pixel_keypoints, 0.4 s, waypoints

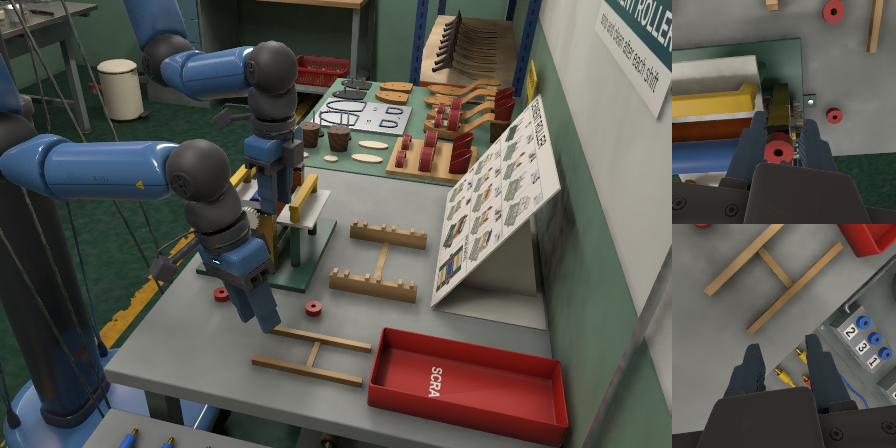R -107 126 752, 26 85 46, 69 17 -70, 39. L -100 -39 911, -3 84 54, -49 46 -74, 31. Base. Camera 1467, 3 -84 -54

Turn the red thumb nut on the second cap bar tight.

R392527500 L423357521417463519435445518 B500499499
